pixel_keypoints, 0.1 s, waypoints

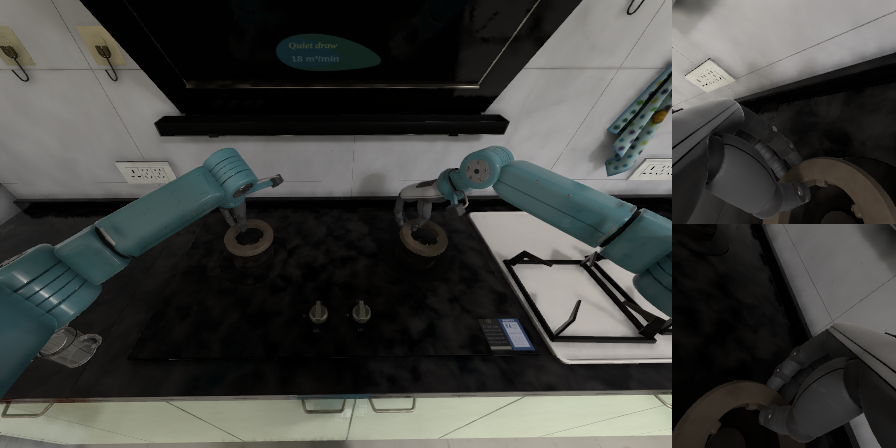R 181 -3 617, -1 73 68, -71 -49 51, 14, tips 15 31 124, 24 60 126, 6 60 125. L -245 -1 616, -1 73 69, 71 49 -51, 15, tips 16 -29 125, 25 -59 126, 6 -59 125. Base. Head 0 43. Camera 517, 0 -73 -68

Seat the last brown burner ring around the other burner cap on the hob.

R576453538570512539564506527t502523491i498488496m499493497 L389457542405516541401510529t504475491i497512495m499508497 B500500500 E503499
